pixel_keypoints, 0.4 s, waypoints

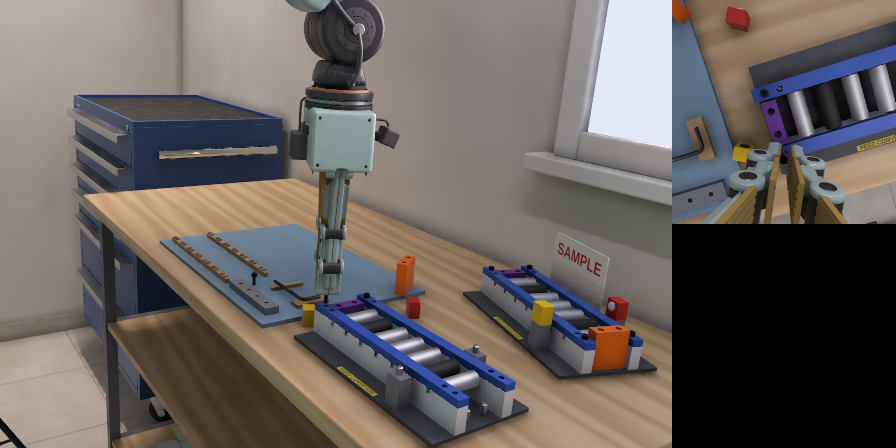R -12 75 946, -6 96 28, 14 28 -95, 8. Base. Camera 429, 6 -96 -27

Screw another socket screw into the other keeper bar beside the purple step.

R496465503490582499491590507 B500500500
